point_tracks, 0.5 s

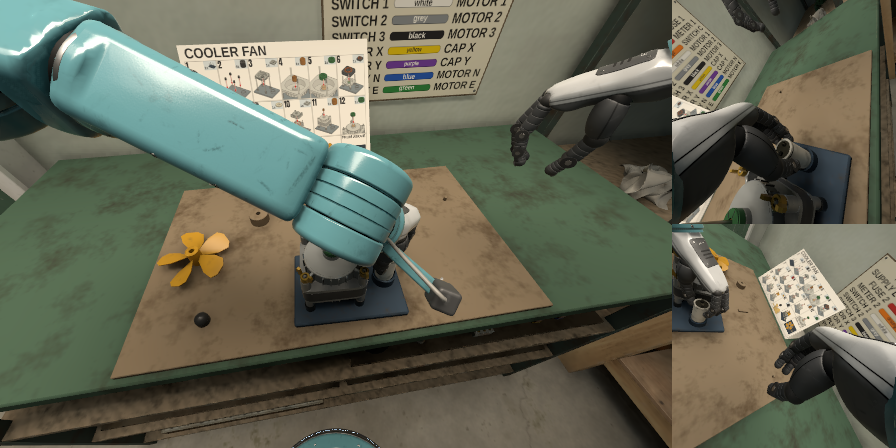R 288 -90 348, 0 67 75, -71 -52 47, 24, tips 15 28 125, 23 66 126, 6 67 126. L 80 53 377, 0 65 76, -54 64 -55, 24, tips 15 -28 124, 24 -67 125, 6 -67 126. Base. Head 0 48. Camera 400, 0 -67 -74
0: (608.0, 61.5, 0.258)
1: (555.4, 165.7, 0.338)
2: (521.5, 153.3, 0.358)
3: (0.015, 0.028, 0.125)
4: (0.023, 0.066, 0.126)
5: (0.006, 0.067, 0.126)
10: (403.6, 201.5, 0.286)
11: (380.5, 267.7, 0.365)
12: (392.6, 247.3, 0.389)
13: (0.015, -0.028, 0.124)
14: (0.024, -0.067, 0.125)
15: (0.006, -0.067, 0.126)
base: (0.000, 0.000, 0.000)
head: (0.000, 0.838)

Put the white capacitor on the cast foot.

0: (608.0, 61.4, 0.258)
1: (555.4, 165.7, 0.338)
2: (521.5, 153.3, 0.358)
3: (0.015, 0.027, 0.125)
10: (401.4, 210.9, 0.295)
11: (381.3, 269.4, 0.379)
12: (389.3, 256.0, 0.395)
13: (0.016, -0.038, 0.122)
14: (0.023, -0.062, 0.124)
15: (0.007, -0.062, 0.124)
